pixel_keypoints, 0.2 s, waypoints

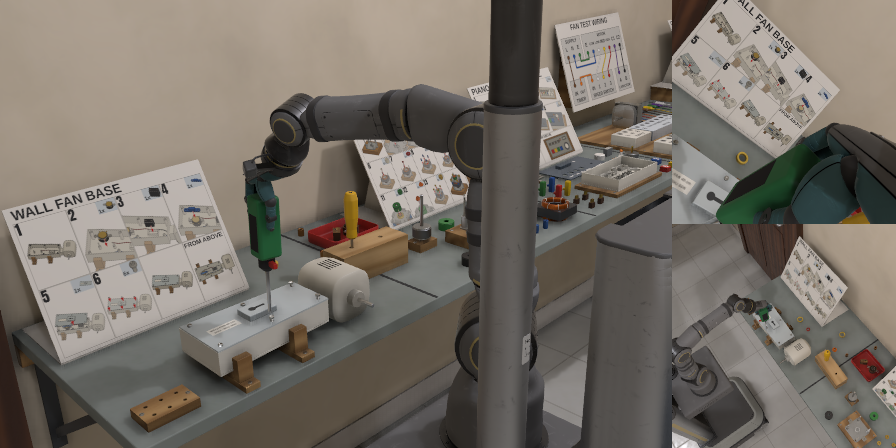R -123 -7 1238, 0 93 36, -53 -31 79, 36, tips 11 14 104, 17 62 105, 3 63 105. Base. Camera 703, -5 -93 -36

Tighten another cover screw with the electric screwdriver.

R424394502432503507422492497t504534488i500477493m501487496 B500500500
